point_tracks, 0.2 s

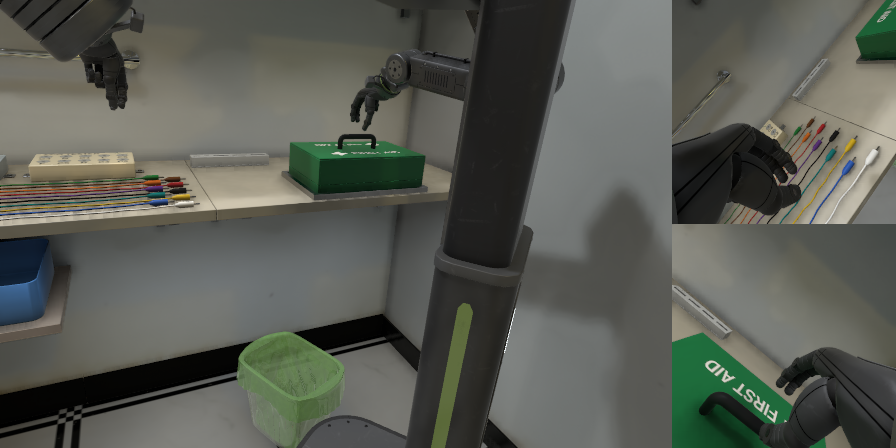R 64 -266 1134, -24 82 52, -41 -57 71, 40, tips 13 13 104, 20 66 106, 5 66 105, -8 34 53, -18 33 47. L -390 -215 768, -7 93 35, 22 36 -91, 9, tips 13 -28 104, 20 -50 105, 5 -50 105, -8 -34 55, -18 -33 50. Base. Camera 1107, 7 -93 -35
0: (372.6, 75.3, 1.071)
1: (364.6, 125.8, 1.113)
2: (354.4, 116.5, 1.155)
3: (0.013, 0.013, 0.104)
4: (0.020, 0.066, 0.106)
5: (0.005, 0.066, 0.105)
6: (-0.008, 0.034, 0.053)
7: (-0.018, 0.033, 0.047)
10: (106.2, 27.3, 0.726)
11: (112.0, 102.3, 0.755)
12: (116.0, 100.6, 0.781)
13: (0.013, -0.028, 0.104)
14: (0.020, -0.050, 0.105)
15: (0.005, -0.050, 0.105)
16: (-0.008, -0.034, 0.055)
17: (-0.018, -0.033, 0.050)
base: (0.000, 0.000, 0.000)

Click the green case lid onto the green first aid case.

0: (375.5, 66.2, 1.090)
1: (370.9, 116.8, 1.126)
2: (357.0, 109.2, 1.166)
5: (0.005, 0.067, 0.105)
6: (-0.008, 0.034, 0.054)
7: (-0.018, 0.033, 0.048)
10: (107.0, 27.1, 0.727)
11: (112.7, 102.1, 0.755)
12: (116.7, 100.4, 0.782)
13: (0.013, -0.029, 0.104)
15: (0.004, -0.051, 0.106)
